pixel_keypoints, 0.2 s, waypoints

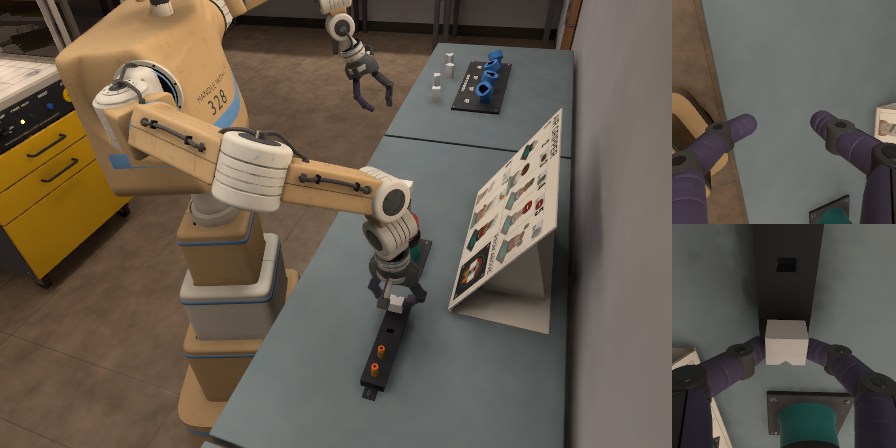R 122 152 942, 15 61 77, -93 -18 33, 21, tips 0 -18 145, 0 20 146. L 120 -331 1316, 47 70 54, 81 -10 -58, 40, tips 0 28 146, 0 -28 147. Base. Camera 780, -7 -76 -64

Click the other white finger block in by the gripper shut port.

R557541477567595482554590477t500532481i500452468 L523264500552315498532324502i500500500 B500500500
